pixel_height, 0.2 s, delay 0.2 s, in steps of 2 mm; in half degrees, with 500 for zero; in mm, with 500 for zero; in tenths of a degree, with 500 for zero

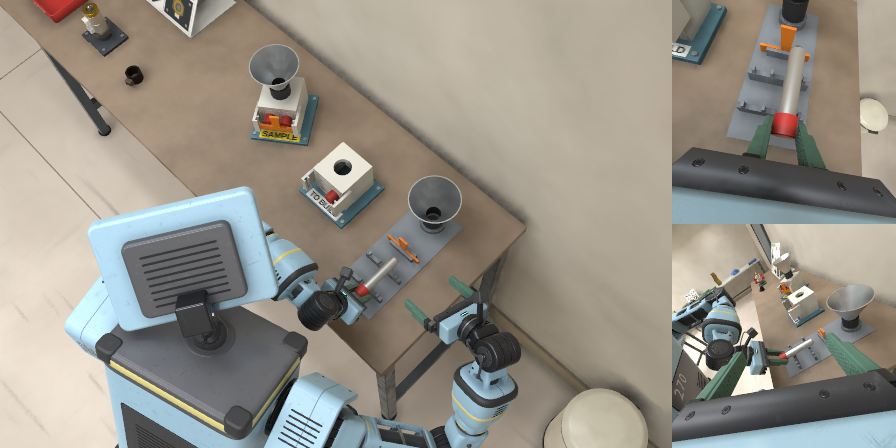R 84 1557 544, -57 37 73, 82 25 51, 110. L -83 1775 626, 44 77 46, 70 3 -72, 31. Base. Camera 2701, -7 91 42, 100 8 0

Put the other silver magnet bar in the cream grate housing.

R431293572 L334272471523500521469 B500500500
